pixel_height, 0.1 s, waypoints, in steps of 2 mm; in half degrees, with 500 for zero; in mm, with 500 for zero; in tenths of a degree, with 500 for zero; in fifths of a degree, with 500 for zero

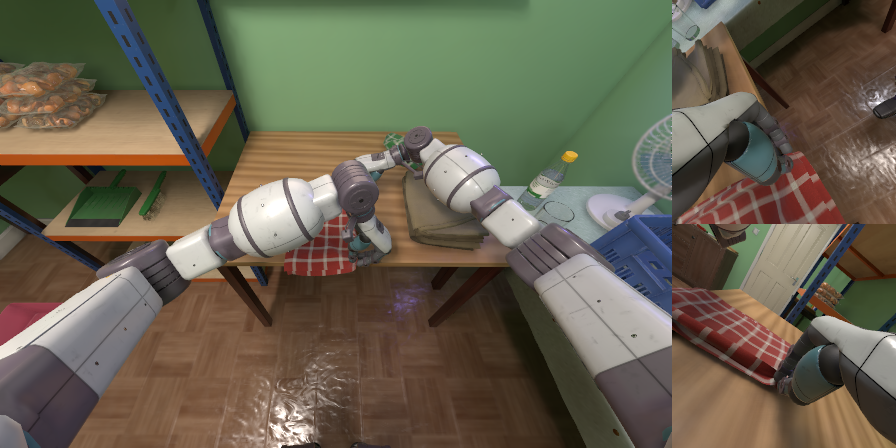R 63 581 615, -38 92 1, -92 -38 -1, 0, tips 19 52 152, 30 63 154, 6 71 152. L 59 583 338, -38 92 0, -92 -38 2, 2, tips 22 -48 152, 29 -70 154, 6 -71 153. Base. Head 0 52. Camera 1384, 0 78 62, 100 0 0

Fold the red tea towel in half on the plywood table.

R354189400500500499531t503478502i500521501m500514503 L358258400500500499530t499517502i501485501m500486501 B500500500 E496499
